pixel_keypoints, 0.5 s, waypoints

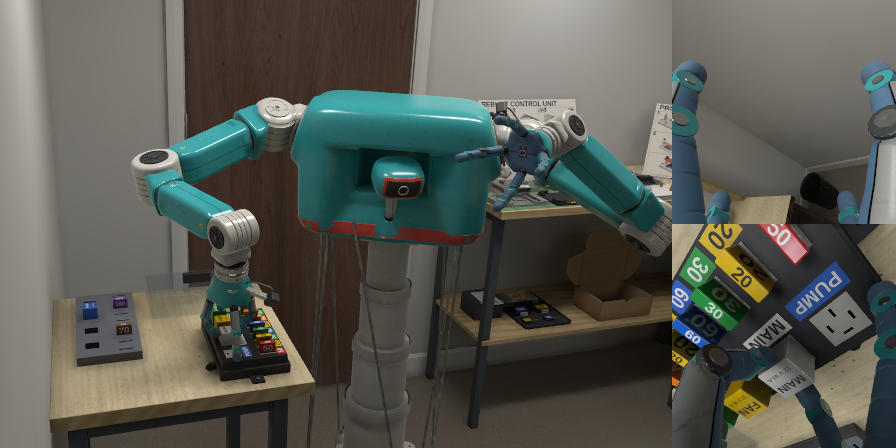R -201 199 1367, -11 87 49, -94 6 -33, 23, tips 0 -17 122, 76 0 121, 0 20 123, -75 0 121. L 266 -97 1188, -68 31 -67, -73 -21 65, 126, tips 0 73 123, 73 0 123, 0 -73 123, -73 0 123. Base. Camera 705, 5 -94 -33

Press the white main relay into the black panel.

R379550499391628500363632499t500495499i501500499m500504500r499500499 L697383500623400500702419500 B500500500
